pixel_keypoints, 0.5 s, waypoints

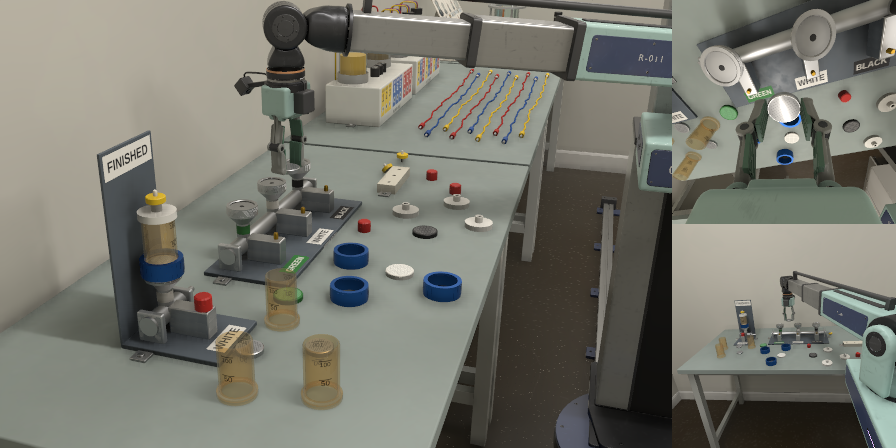R -82 -106 1303, 0 92 38, 55 -32 77, 39. Base. Camera 560, 0 -93 -38

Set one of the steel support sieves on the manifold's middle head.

R435294550428398551445387546
